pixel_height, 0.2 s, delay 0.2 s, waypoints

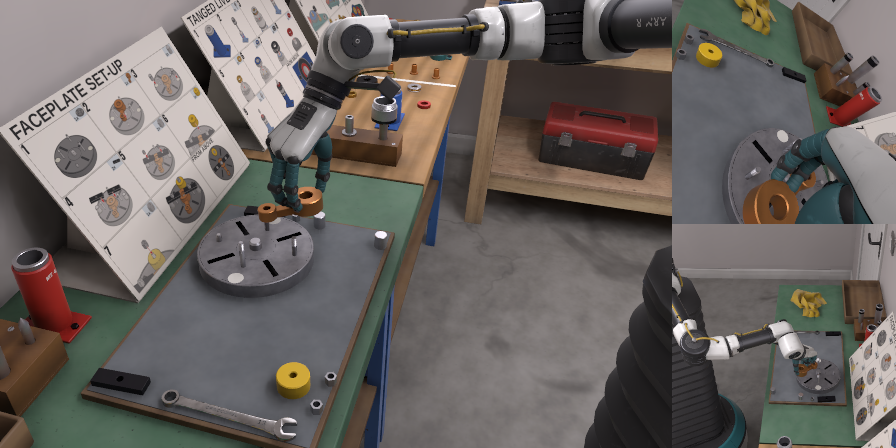R -47 513 789, 1 100 0, -69 1 -73, 42, tips 15 16 124, 25 72 126, 5 72 125, -10 42 57, -22 41 51. Base. Camera 633, 0 58 81, 100 0 0

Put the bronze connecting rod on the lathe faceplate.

R269204113501551501486t503537489i496479494m500483494r499501499l501499501 B500501500
